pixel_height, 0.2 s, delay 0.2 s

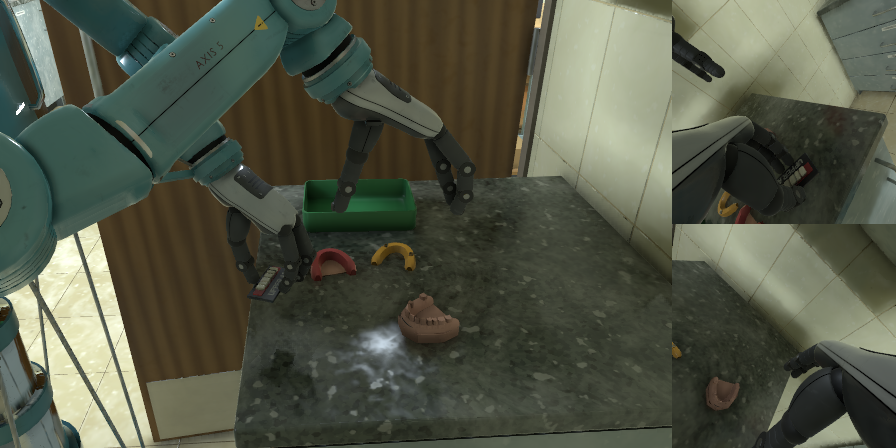R 60 252 502, 0 100 0, 100 0 5, 96, tips 15 -12 123, 21 106 124, 4 106 125. L -87 379 551, 0 100 0, -95 0 31, 29, tips 15 -25 124, 21 -69 126, 4 -69 125. Camera 461, -1 49 87, 100 1 0

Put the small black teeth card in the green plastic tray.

R397199209 L291236079500519501486t502481495i499514496m500506498
